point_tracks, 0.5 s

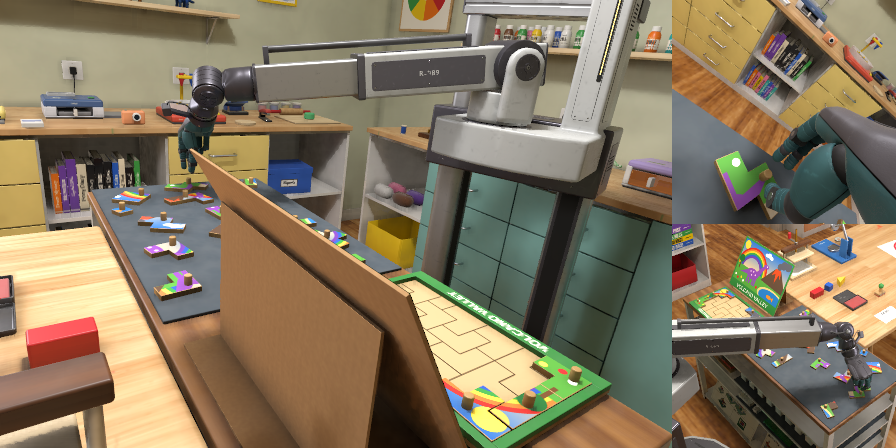R -363 -144 1162, -9 94 33, -50 -33 80, 24, tips 15 28 122, 24 67 123, 6 68 123, -9 32 78, -18 32 70. Base. Camera 360, 9 -94 -34
0: (187.8, 115.5, 1.122)
1: (190.7, 166.8, 1.144)
2: (186.2, 162.6, 1.179)
3: (0.015, 0.028, 0.122)
4: (0.024, 0.067, 0.123)
5: (0.006, 0.068, 0.123)
6: (-0.009, 0.032, 0.078)
7: (-0.018, 0.032, 0.070)
base: (0.000, 0.000, 0.000)

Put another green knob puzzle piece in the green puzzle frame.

0: (186.3, 118.6, 1.130)
1: (189.2, 169.4, 1.153)
2: (184.9, 165.1, 1.189)
3: (0.015, 0.029, 0.122)
5: (0.006, 0.067, 0.123)
6: (-0.009, 0.031, 0.077)
7: (-0.018, 0.032, 0.071)
